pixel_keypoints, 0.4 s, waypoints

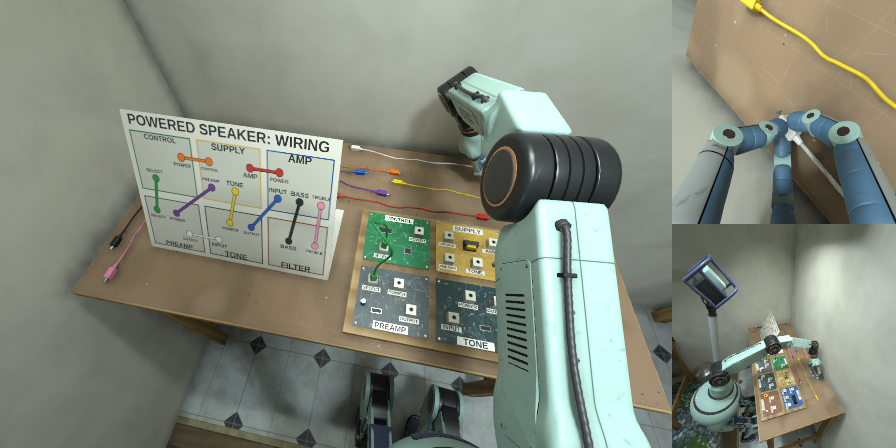R 408 -148 751, 59 50 64, -79 20 58, 4, tips 0 -5 144, 12 5 146, -11 4 146. Base. Camera 595, 0 -54 -84

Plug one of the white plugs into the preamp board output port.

R668316336661374399653376388t500506497i478492487m522492486 B500500500
